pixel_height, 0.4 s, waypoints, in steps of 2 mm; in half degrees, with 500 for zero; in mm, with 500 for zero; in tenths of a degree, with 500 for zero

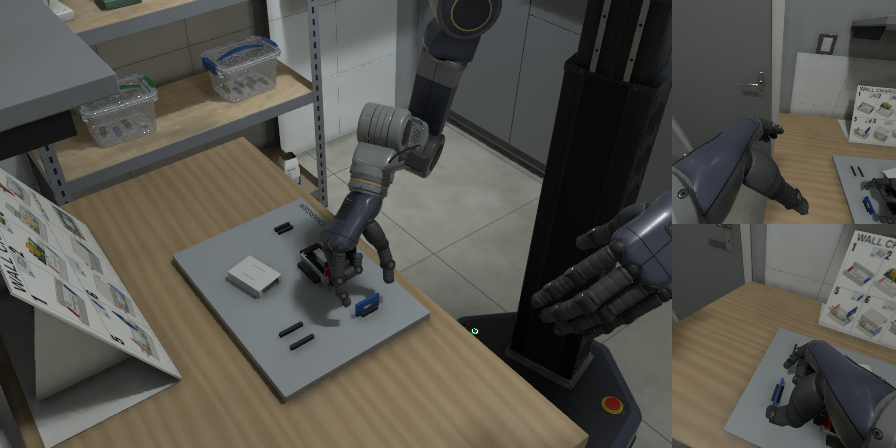R 22 720 725, 26 90 -36, -81 0 -58, 42, tips 15 8 124, 14 86 125, 6 43 74, -10 41 65, -21 39 60. L 217 483 503, -57 75 33, 56 7 83, 96, tips 15 12 123, 21 -106 124, 4 -106 125, -13 -107 122, -28 -104 102. Base. Camera 1605, -2 64 77, 100 3 0

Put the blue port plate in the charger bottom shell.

R366287441t500500500i500500500m500500499r500500501l500500500 L567270561500500500500 B500500500
